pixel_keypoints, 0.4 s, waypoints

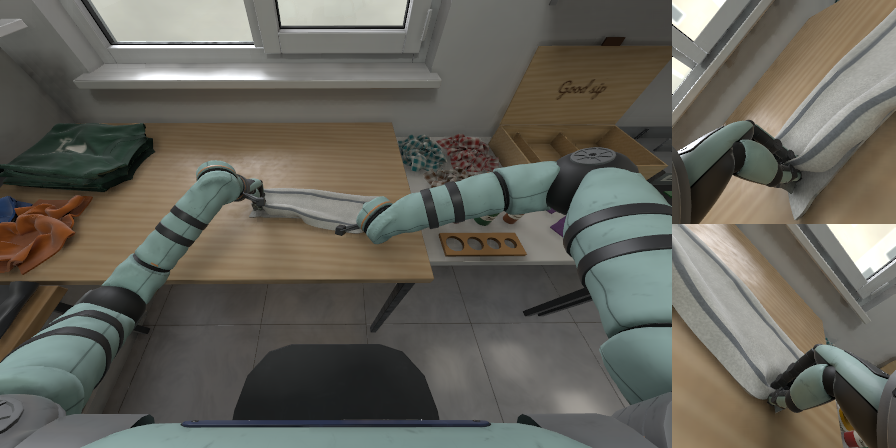R 84 4 628, 0 53 85, 12 -84 53, 1, tips 12 29 106, 18 43 106, 3 43 106. L -224 -61 666, 0 58 81, -9 81 -58, 0, tips 13 -29 106, 22 -40 105, 7 -42 106. Base. Head 0 49. Camera 1381, 0 -58 -82

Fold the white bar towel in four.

R534457498529501502529495495t503525490i498484493m501493497 L412418499424467503425463495t502472489i494511495m497510495 B500500500 E499500
